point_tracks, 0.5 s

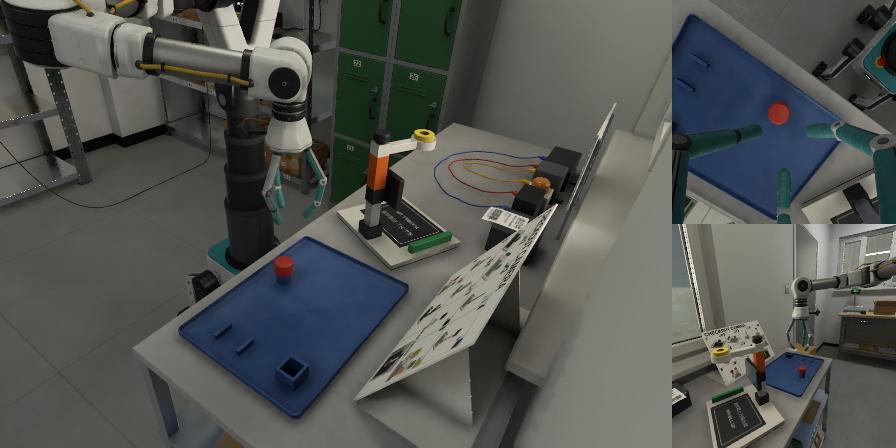R -96 -26 884, -6 82 57, 51 -47 72, 55, tips 0 -34 199, 30 17 200, -29 17 199. Base. Camera 1407, 6 -82 -56
0: (287.7, 157.1, 0.816)
1: (276.7, 218.9, 0.857)
2: (298.3, 202.5, 0.911)
3: (0.000, -0.034, 0.199)
4: (0.030, 0.017, 0.200)
5: (-0.029, 0.017, 0.199)
base: (0.000, 0.000, 0.000)

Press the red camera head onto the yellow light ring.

0: (281.8, 192.4, 0.852)
1: (271.4, 250.4, 0.892)
2: (292.6, 232.9, 0.946)
4: (0.029, 0.017, 0.199)
